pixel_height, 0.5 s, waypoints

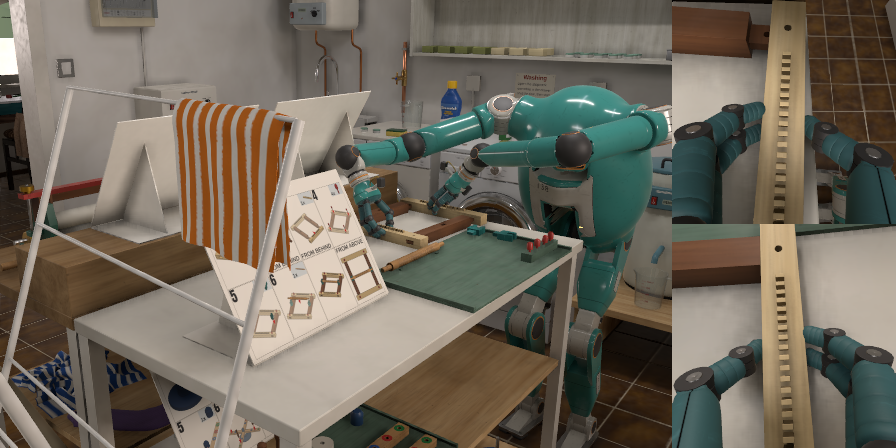R 137 553 1793, 44 80 -42, -69 0 -73, 29, tips 0 -24 145, 12 23 146, -12 23 146. L 321 551 2036, -46 78 42, 67 0 74, 29, tips 0 23 145, 12 -24 146, -12 -24 146. Base. Camera 577, 0 29 96, 100 0 0

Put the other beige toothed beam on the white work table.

R384229024500500500486t500530487i500475490m500475490 L432208025499500500485t500470485i500525491m500526490 B500500500
